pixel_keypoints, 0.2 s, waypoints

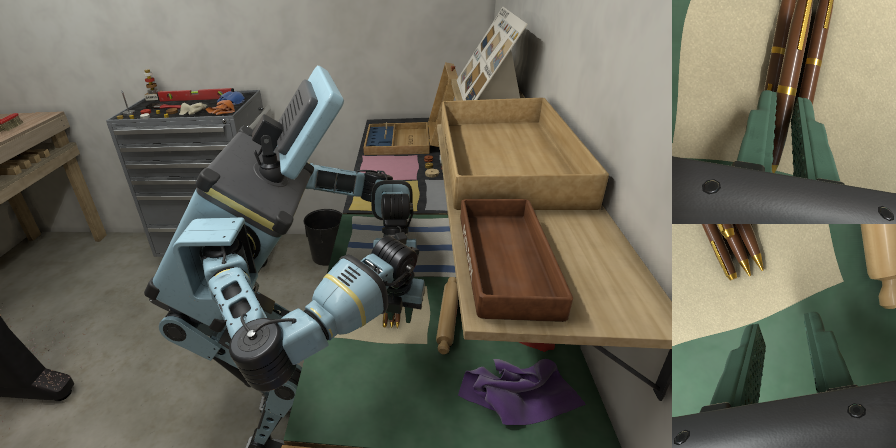R 147 211 1050, 16 69 71, 95 10 -31, 30. L 159 161 1220, 1 100 9, -98 -1 19, 13. Base. Camera 833, -8 -85 -52

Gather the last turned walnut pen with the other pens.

R559589500552632500573637501 L558536485553602485563602486 B500500500
